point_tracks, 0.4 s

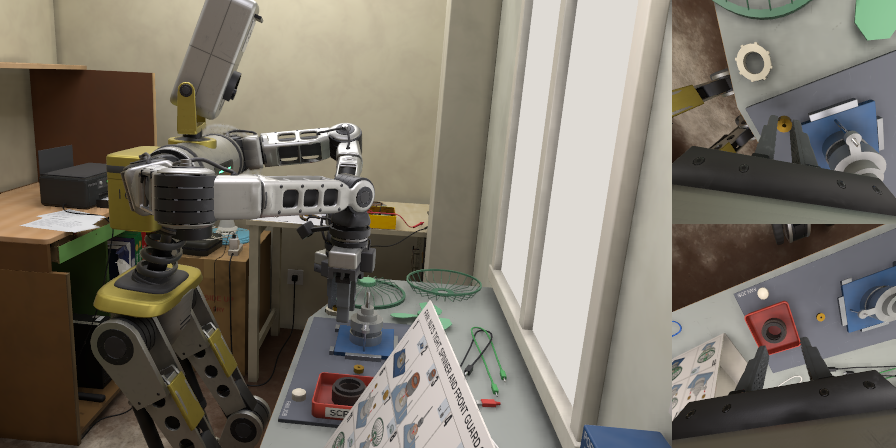R 18 150 1046, -4 97 25, 21 -23 95, 45. L 2 188 1383, -4 97 24, 76 19 -62, 19. Base. Camera 579, 4 -97 -25
0: (348.2, 243.0, 1.017)
1: (341.2, 315.4, 1.015)
2: (348.5, 301.8, 1.077)
10: (338.3, 254.3, 1.354)
11: (342.3, 305.9, 1.371)
12: (329.6, 301.3, 1.395)
base: (0.000, 0.000, 0.000)

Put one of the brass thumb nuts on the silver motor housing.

0: (348.2, 243.1, 1.016)
1: (341.2, 315.5, 1.015)
2: (348.5, 301.9, 1.077)
10: (362.8, 233.5, 1.306)
11: (367.2, 286.0, 1.331)
12: (352.5, 283.8, 1.341)
